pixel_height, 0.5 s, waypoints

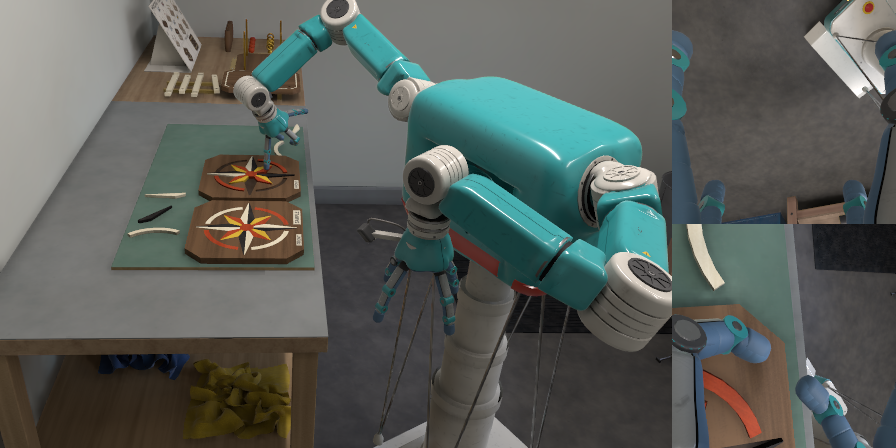R -94 708 1668, 40 78 48, 76 0 -65, 26, tips 0 -20 111, 97 0 108, 0 20 111, -96 0 109. L 156 594 808, 0 100 0, -54 0 84, 126, tips 0 73 123, 73 0 123, 0 -73 123, -73 0 123. Base. Camera 793, 3 50 87, 100 -5 0

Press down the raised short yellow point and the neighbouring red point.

R288144073503500497501t500500500i500500500m500500500r499500499 L415300199500500500500 B500500500
